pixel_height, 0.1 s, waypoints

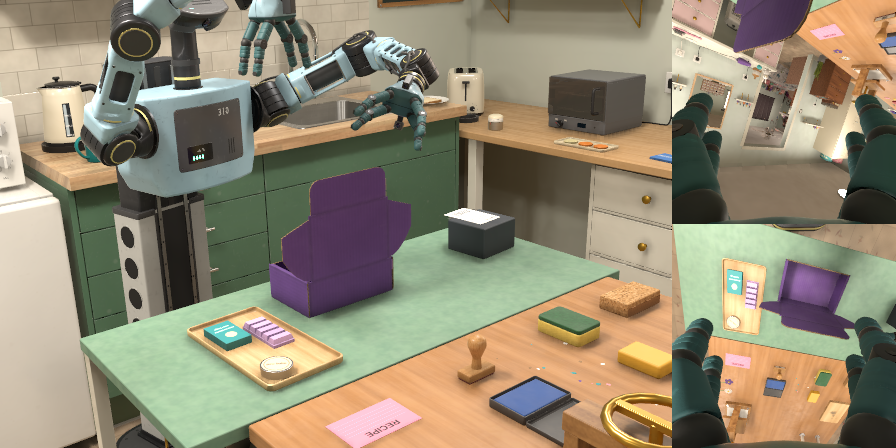R -119 163 1460, 0 100 0, 65 0 76, 112, tips 19 -66 131, 19 66 131, -19 66 131, -19 -66 131. L 93 302 1514, -37 41 -84, 92 29 -26, 112, tips 19 66 131, 19 -66 131, -19 -66 131, -19 66 131. Base. Camera 653, -1 31 95, 100 4 0

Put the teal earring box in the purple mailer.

R275063490500500500500 L399153279546573428500 B501500500
